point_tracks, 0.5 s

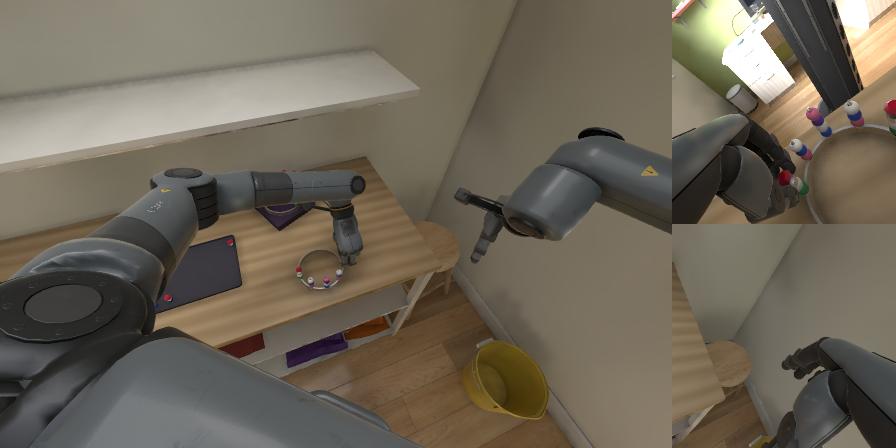R 306 26 526, 0 63 78, 61 -62 50, 96, tips 17 -13 122, 29 106 123, 6 107 125, -18 107 121. L 22 98 761, -1 62 79, -36 -74 57, 8, tips 16 -33 123, 25 -62 125, 6 -53 123, -14 -42 56. Camera 1500, 0 -63 -78
0: (518.2, 193.5, 0.433)
1: (475.8, 255.1, 0.498)
2: (494.2, 218.3, 0.555)
3: (0.017, -0.013, 0.122)
4: (0.029, 0.106, 0.123)
5: (0.006, 0.107, 0.125)
6: (-0.018, 0.107, 0.121)
10: (344.0, 232.4, 0.667)
11: (340.8, 252.7, 0.769)
12: (344.4, 260.4, 0.753)
13: (0.016, -0.033, 0.123)
14: (0.025, -0.062, 0.125)
15: (0.006, -0.053, 0.123)
16: (-0.014, -0.042, 0.056)

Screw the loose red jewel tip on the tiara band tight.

0: (518.0, 193.4, 0.433)
1: (475.6, 255.0, 0.498)
2: (494.0, 218.2, 0.555)
10: (343.6, 232.9, 0.670)
11: (335.9, 254.7, 0.768)
12: (348.6, 259.0, 0.760)
13: (0.017, -0.029, 0.123)
14: (0.025, -0.065, 0.124)
15: (0.006, -0.064, 0.124)
16: (-0.013, -0.040, 0.065)
